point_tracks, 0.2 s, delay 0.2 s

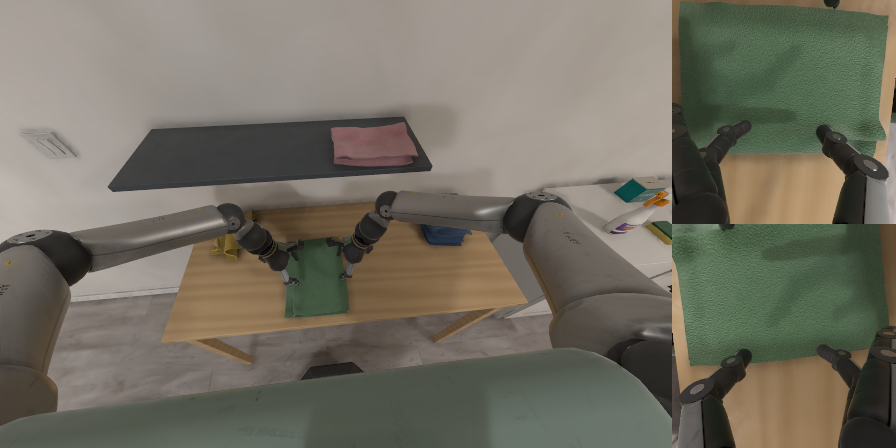R 16 142 786, -37 59 72, -9 -79 60, 74, tips 0 -46 145, 23 100 132, 0 45 146, -23 103 129. L -139 156 772, 37 53 76, 10 79 -60, 74, tips 0 46 145, 23 -103 129, 0 -45 147, -23 -102 129. Base. Head -6 52. Camera 765, 0 -61 -79
0: (354.5, 245.8, 0.699)
1: (341.1, 275.9, 0.757)
2: (338.3, 251.8, 0.814)
3: (0.000, -0.046, 0.145)
4: (0.023, 0.100, 0.132)
5: (0.000, 0.045, 0.146)
6: (-0.023, 0.103, 0.129)
10: (274.6, 253.3, 0.681)
11: (294.4, 281.2, 0.744)
12: (294.7, 256.4, 0.801)
13: (0.000, 0.046, 0.145)
14: (0.023, -0.103, 0.129)
15: (0.000, -0.045, 0.147)
16: (-0.023, -0.102, 0.129)
base: (0.000, 0.000, 0.000)
head: (-0.105, 0.908)

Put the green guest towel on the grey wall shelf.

0: (352.5, 248.6, 0.713)
1: (339.5, 278.1, 0.771)
2: (336.9, 254.1, 0.828)
4: (0.023, 0.103, 0.129)
6: (-0.023, 0.102, 0.129)
10: (276.8, 256.5, 0.694)
11: (296.0, 283.7, 0.758)
12: (296.2, 259.0, 0.814)
14: (0.023, -0.102, 0.129)
16: (-0.023, -0.103, 0.129)
head: (-0.103, 0.906)
